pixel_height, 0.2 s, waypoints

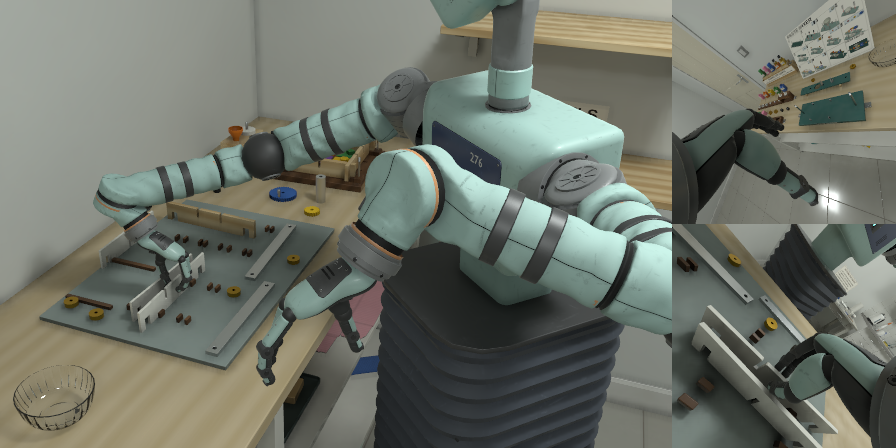R -303 779 1182, 0 100 0, 94 0 -35, 15, tips 13 26 104, 17 53 105, 3 54 105. L -16 466 577, 0 100 0, 91 0 42, 81, tips 13 10 103, 18 -89 104, 3 -90 105. Base. Camera 828, 1 48 88, 100 -2 0

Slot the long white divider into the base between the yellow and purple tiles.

R173282049500500500494t499504500i500495500m500495500 L311355361 B500500500
